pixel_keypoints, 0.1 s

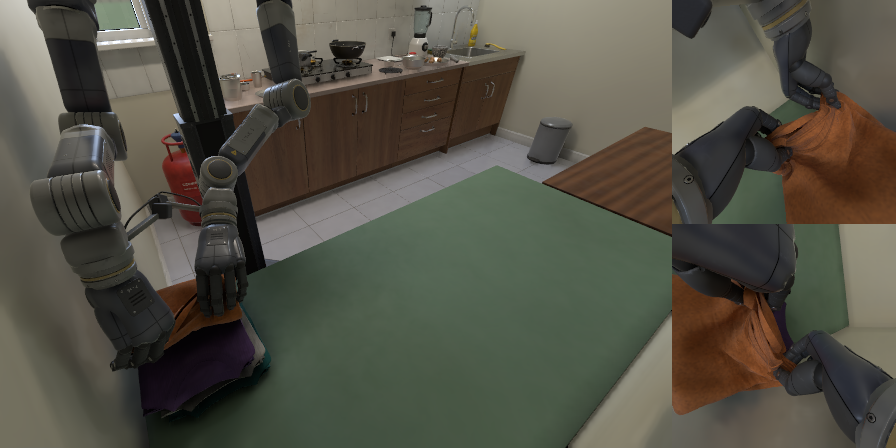R -303 183 469, -48 71 51, 81 59 -6, 0, tips 21 45 121, 18 61 126, 5 56 125, -13 51 122, -28 53 109. L -211 141 530, -1 97 24, -29 -23 93, 0, tips 15 -43 123, 24 -57 126, 5 -58 127, -12 -50 122, -28 -52 109. Base. Camera 1354, -2 -79 -61

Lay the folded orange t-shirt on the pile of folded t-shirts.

R320622500300682500311694501t499529482i502473488m500489494r500501500l500500500 L375531498381625500381634500t506464479i495521490m500515492r500500500l500500500 B500500500
